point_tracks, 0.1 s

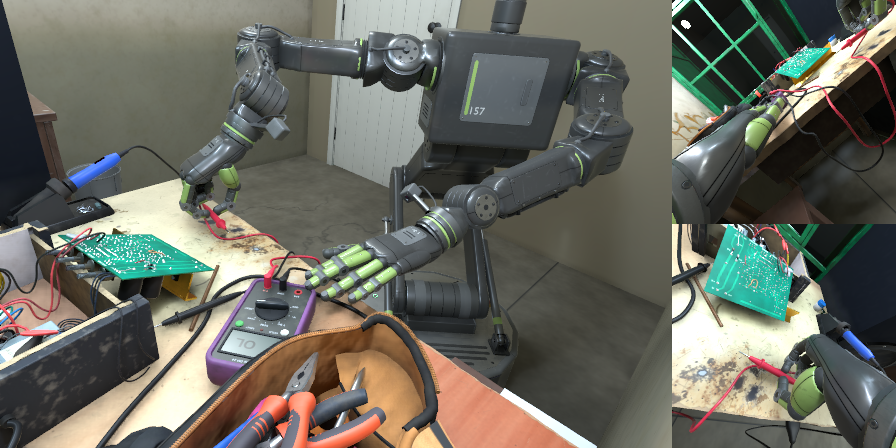R -214 -11 705, -7 88 46, -86 18 -48, 0, tips 18 35 106, 19 55 108, 7 44 64, -10 41 57, -22 41 52. L 31 112 602, -46 87 19, 72 23 66, 28, tips 56 -104 75, 26 -141 100, 4 -153 102, -17 -141 103, -39 -121 88. Camera 358, 7 -88 -47
0: (204.7, 148.6, 0.649)
1: (215.5, 215.5, 0.710)
2: (203.8, 217.5, 0.700)
3: (0.018, 0.035, 0.106)
4: (0.019, 0.055, 0.108)
5: (0.007, 0.044, 0.064)
6: (-0.010, 0.041, 0.057)
7: (-0.022, 0.041, 0.052)
10: (395.9, 228.5, 0.579)
11: (367.0, 301.6, 0.618)
12: (344.3, 297.9, 0.586)
13: (0.056, -0.104, 0.075)
14: (0.026, -0.141, 0.100)
15: (0.004, -0.153, 0.102)
16: (-0.017, -0.141, 0.103)
17: (-0.039, -0.121, 0.088)

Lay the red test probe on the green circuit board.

0: (201.2, 138.9, 0.634)
1: (211.7, 209.0, 0.692)
2: (199.3, 210.5, 0.683)
3: (0.019, 0.043, 0.102)
4: (0.020, 0.048, 0.103)
5: (0.007, 0.045, 0.063)
6: (-0.010, 0.042, 0.056)
7: (-0.021, 0.041, 0.052)
10: (394.8, 230.4, 0.582)
11: (364.6, 302.4, 0.618)
12: (348.7, 300.5, 0.596)
14: (0.027, -0.143, 0.097)
15: (0.006, -0.141, 0.113)
16: (-0.017, -0.145, 0.097)
17: (-0.040, -0.123, 0.085)
